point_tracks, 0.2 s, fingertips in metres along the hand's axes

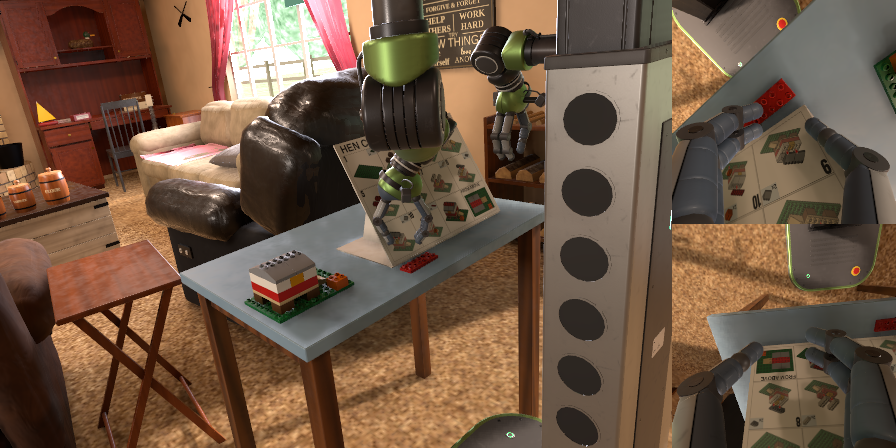R 408 -170 1131, 13 94 33, -75 31 -58, 42, tips 0 -30 145, 12 30 146, -12 29 147. L 146 27 1051, 12 93 34, -99 10 9, 43, tips 0 30 146, 12 -29 147, -12 -29 147. Base. Camera 462, -13 -94 -33
0: (511.8, 95.9, 1.092)
1: (519.8, 146.2, 1.149)
2: (505.1, 152.2, 1.113)
3 thumb: (0.000, -0.030, 0.145)
4 index: (0.012, 0.030, 0.146)
5 middle: (-0.012, 0.029, 0.147)
10: (398.8, 181.4, 1.010)
11: (388.6, 236.8, 1.053)
12: (417.9, 234.0, 1.048)
13 thumb: (0.000, 0.030, 0.146)
14 index: (0.012, -0.029, 0.147)
15 middle: (-0.012, -0.029, 0.147)
base: (0.000, 0.000, 0.000)

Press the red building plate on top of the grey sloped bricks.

0: (511.9, 96.0, 1.092)
1: (519.9, 146.3, 1.150)
2: (505.1, 152.3, 1.113)
4 index: (0.012, 0.029, 0.147)
10: (410.7, 187.4, 1.025)
11: (400.8, 242.8, 1.063)
12: (429.0, 238.3, 1.067)
13 thumb: (0.000, 0.029, 0.145)
14 index: (0.012, -0.029, 0.146)
15 middle: (-0.012, -0.029, 0.146)
